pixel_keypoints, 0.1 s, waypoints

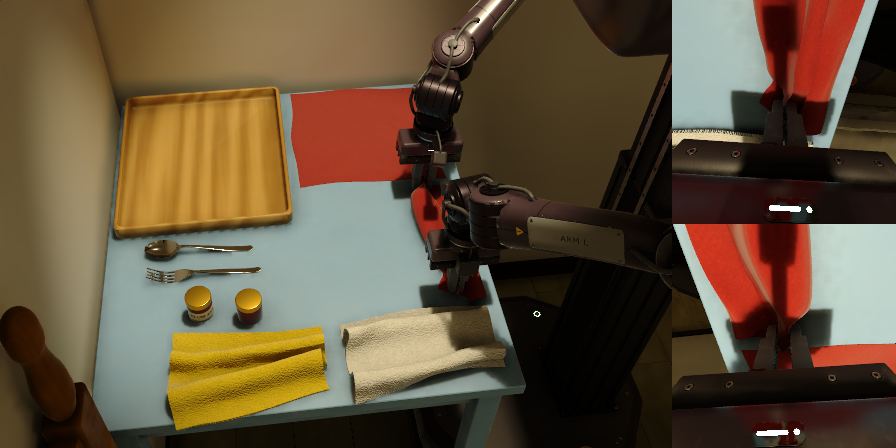R 163 -77 1426, -5 66 75, -99 6 -11, 12. L 202 100 1271, 0 66 75, 99 -9 8, 2. Base. Camera 1039, 0 -66 -75

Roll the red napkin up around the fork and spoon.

R593367500592437500578438501 L627520501626587501610589501 B500501500
